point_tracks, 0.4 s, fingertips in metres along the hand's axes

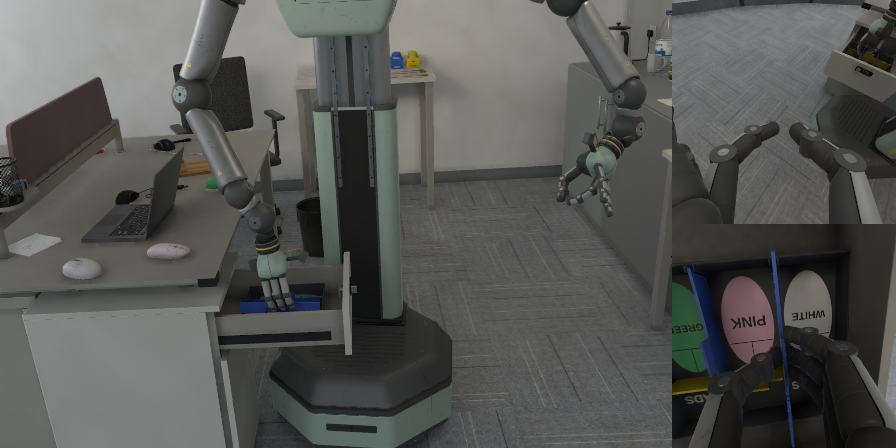R -135 204 1782, 22 94 27, -5 28 -96, 0, tips 0 -8 144, 23 6 146, 0 6 147, -23 6 146. L 539 -61 1618, -67 73 -16, -51 -29 81, 10, tips 0 15 145, 23 -102 129, 0 -12 147, -23 -101 131. Base. Camera 912, -6 -92 -38
0: (270.6, 259.4, 1.750)
1: (282.7, 301.2, 1.792)
2: (281.7, 304.3, 1.772)
3 thumb: (0.000, -0.008, 0.144)
4 index: (0.023, 0.006, 0.146)
5 middle: (0.000, 0.006, 0.147)
6 ring: (-0.023, 0.006, 0.146)
10: (598.4, 159.9, 1.638)
11: (562.2, 195.0, 1.630)
12: (572.1, 198.3, 1.607)
13 thumb: (0.000, 0.015, 0.145)
14 index: (0.023, -0.102, 0.129)
15 middle: (0.000, -0.012, 0.147)
16 ring: (-0.023, -0.101, 0.131)
base: (0.000, 0.000, 0.000)

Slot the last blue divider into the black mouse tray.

0: (271.0, 262.0, 1.752)
1: (283.9, 303.5, 1.794)
2: (282.9, 306.6, 1.775)
3 thumb: (0.000, 0.014, 0.131)
4 index: (0.023, -0.006, 0.141)
5 middle: (0.000, -0.009, 0.139)
6 ring: (-0.023, -0.004, 0.141)
10: (598.4, 159.8, 1.638)
11: (562.1, 194.9, 1.631)
12: (572.1, 198.3, 1.606)
15 middle: (0.000, -0.013, 0.147)
16 ring: (-0.023, -0.103, 0.129)
